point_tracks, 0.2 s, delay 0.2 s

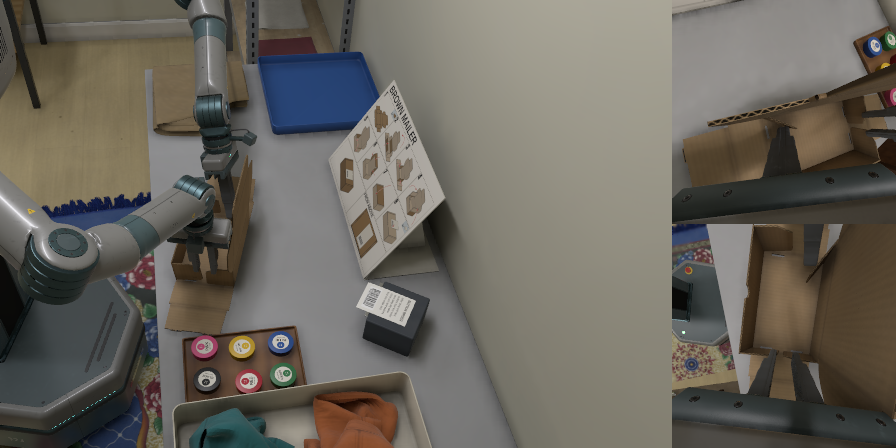R -294 95 1559, -6 57 82, 99 12 -1, 28. L -256 -28 1696, 10 88 47, -14 48 -87, 0. Base. Camera 2092, 9 -67 -74
0: (199.0, 235.5, 1.461)
1: (193.9, 264.0, 1.559)
2: (214.9, 266.6, 1.559)
10: (221.8, 166.6, 1.640)
11: (229.4, 213.4, 1.687)
12: (231.6, 209.6, 1.705)
base: (0.000, 0.000, 0.000)

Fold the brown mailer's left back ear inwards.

0: (199.6, 239.9, 1.473)
1: (192.7, 268.5, 1.569)
2: (215.0, 271.3, 1.570)
10: (225.8, 176.0, 1.626)
11: (234.8, 221.5, 1.680)
12: (236.9, 217.2, 1.697)
